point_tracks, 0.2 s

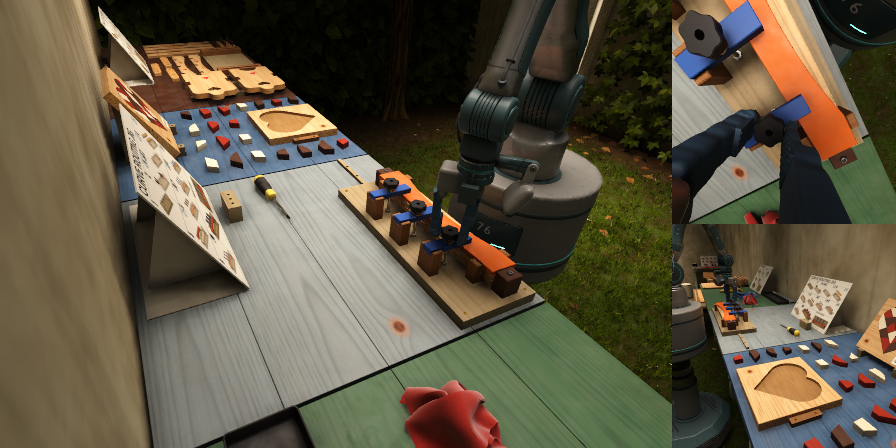R 244 24 835, -3 82 58, 92 24 -29, 35. Base. Camera 597, 3 -82 -58
0: (470.6, 182.3, 0.765)
1: (443.7, 231.4, 0.843)
2: (471.5, 238.3, 0.827)
base: (0.000, 0.000, 0.000)

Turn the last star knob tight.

0: (468.7, 183.5, 0.761)
1: (447.2, 230.6, 0.845)
2: (464.7, 242.1, 0.815)
